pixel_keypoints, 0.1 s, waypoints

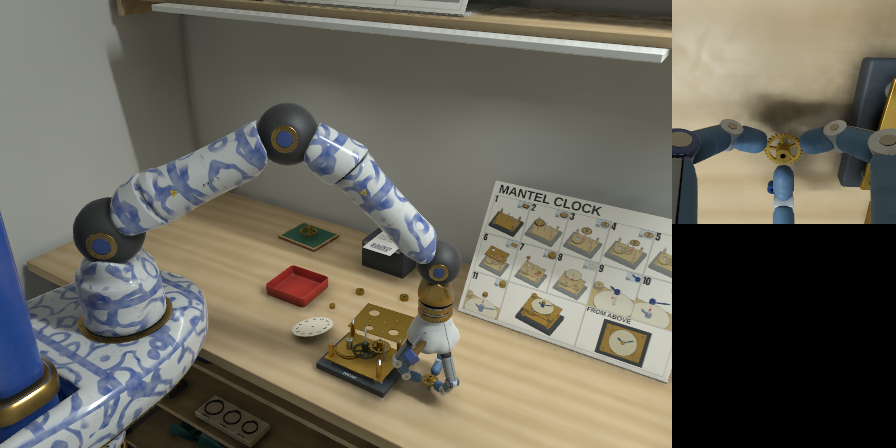R 173 290 1086, 1 90 43, -46 -38 80, 31, tips 0 -24 132, 20 12 132, -20 11 132. Base. Camera 766, 0 -89 -45

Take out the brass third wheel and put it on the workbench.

R596650498601743496583717500t500500500i502501500m498502500
